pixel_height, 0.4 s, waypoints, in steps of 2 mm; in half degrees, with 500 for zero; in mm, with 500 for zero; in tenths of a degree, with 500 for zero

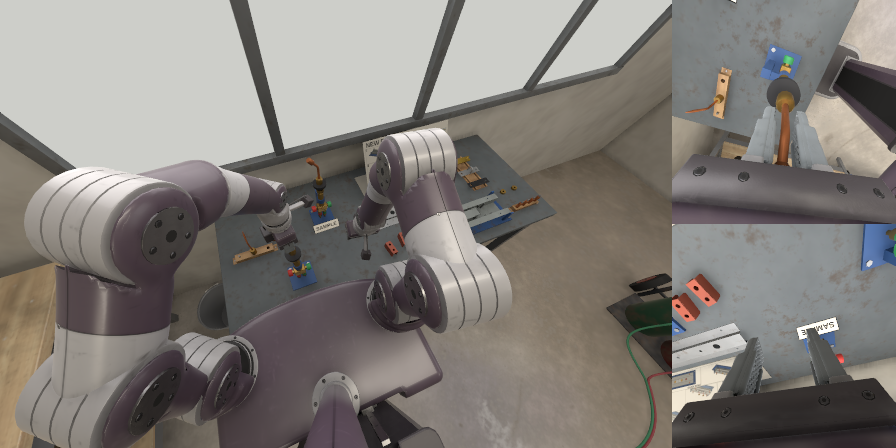R 73 710 374, -7 96 29, -98 0 -22, 51. L -140 601 283, -1 100 0, 50 0 -87, 22. Base. Camera 1728, 0 86 50, 100 0 0

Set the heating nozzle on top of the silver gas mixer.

R356233509 L286243562500500500478
